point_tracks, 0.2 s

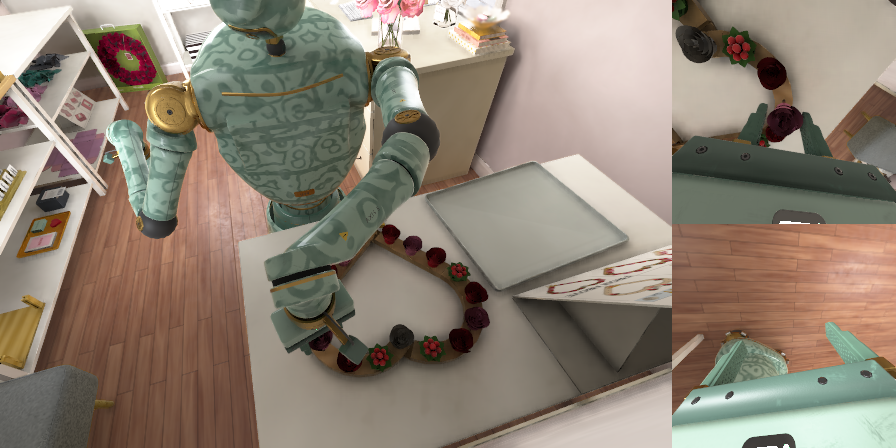R -613 -152 1084, -3 51 86, -51 -75 42, 110. L -25 192 529, 7 63 77, -87 42 -26, 46. Base. Camera 1398, -6 -64 -77
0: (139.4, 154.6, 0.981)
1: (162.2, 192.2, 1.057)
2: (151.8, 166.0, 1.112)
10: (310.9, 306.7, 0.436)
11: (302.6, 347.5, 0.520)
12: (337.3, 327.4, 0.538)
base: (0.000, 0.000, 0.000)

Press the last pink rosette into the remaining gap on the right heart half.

10: (310.6, 307.6, 0.441)
11: (305.6, 346.1, 0.526)
12: (334.1, 329.5, 0.540)
